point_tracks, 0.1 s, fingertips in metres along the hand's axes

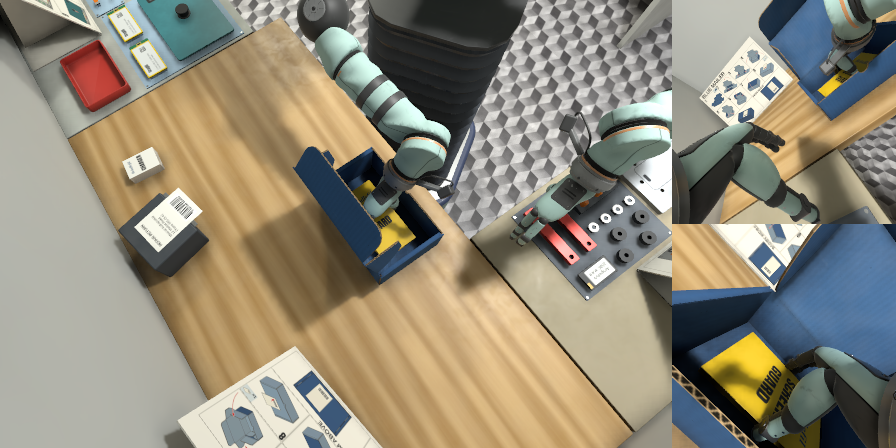R 84 -12 864, 3 33 94, -82 55 -16, 76, tips 12 -3 104, 18 86 105, 3 86 105. L 343 -10 734, 5 32 95, 69 -69 20, 80, tips 13 7 104, 18 -86 105, 4 -86 105. Base. Camera 841, -5 -32 -95
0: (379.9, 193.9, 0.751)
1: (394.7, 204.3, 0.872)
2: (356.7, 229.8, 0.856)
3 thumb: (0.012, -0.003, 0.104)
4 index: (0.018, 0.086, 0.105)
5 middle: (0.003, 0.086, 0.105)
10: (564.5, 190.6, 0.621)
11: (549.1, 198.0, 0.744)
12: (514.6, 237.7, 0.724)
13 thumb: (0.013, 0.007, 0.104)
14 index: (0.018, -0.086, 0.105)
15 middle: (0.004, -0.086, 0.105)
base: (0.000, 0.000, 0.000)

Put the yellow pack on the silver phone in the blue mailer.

0: (380.0, 194.4, 0.751)
1: (395.4, 204.2, 0.873)
2: (356.3, 230.6, 0.857)
3 thumb: (0.012, -0.005, 0.104)
4 index: (0.017, 0.088, 0.105)
5 middle: (0.003, 0.088, 0.105)
10: (564.5, 190.8, 0.621)
11: (549.2, 198.0, 0.744)
12: (514.6, 237.9, 0.724)
14 index: (0.018, -0.086, 0.106)
